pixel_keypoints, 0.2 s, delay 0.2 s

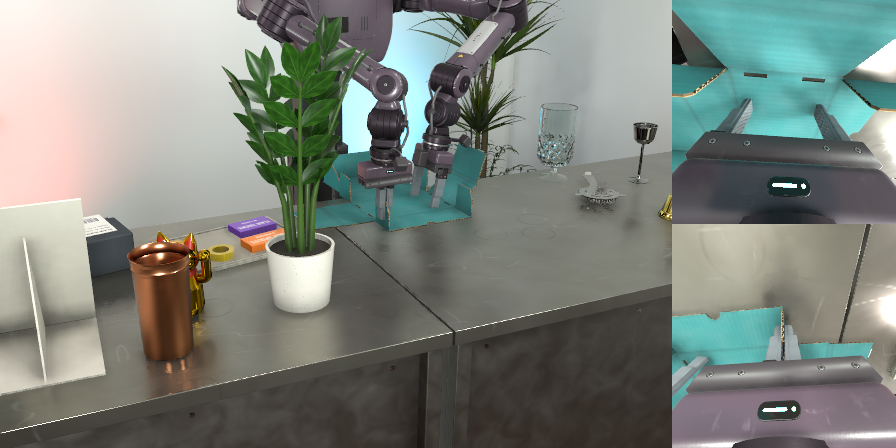R 106 -24 1661, 0 91 40, -92 16 -35, 2. L 216 -66 1819, -17 95 28, 38 32 -86, 90. Base. Camera 603, -1 -93 -36

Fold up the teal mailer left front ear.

R544400511548478501542480502 L597391502599472502576452502 B500500500
